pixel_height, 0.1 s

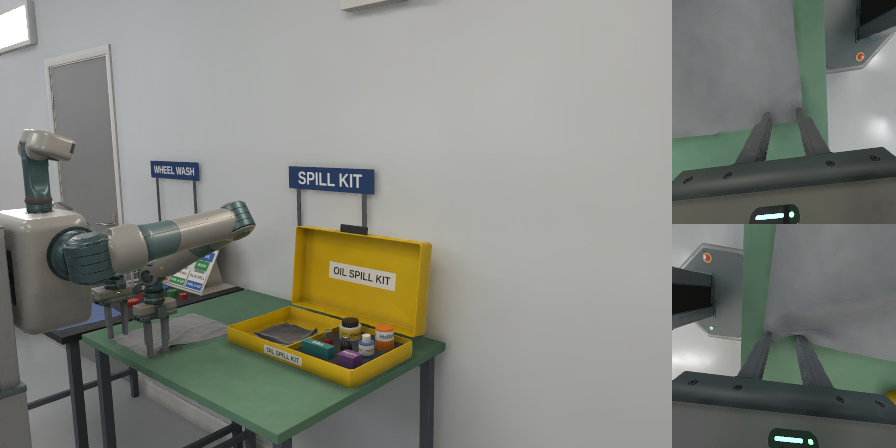R -582 684 1700, 0 100 -1, 67 0 74, 42. L -779 683 1879, 0 100 0, -67 0 -74, 42. Base. Camera 697, 0 16 99, 100 1 0

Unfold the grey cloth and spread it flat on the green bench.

R157351014500500499501 L117332016500500500501 B500500500
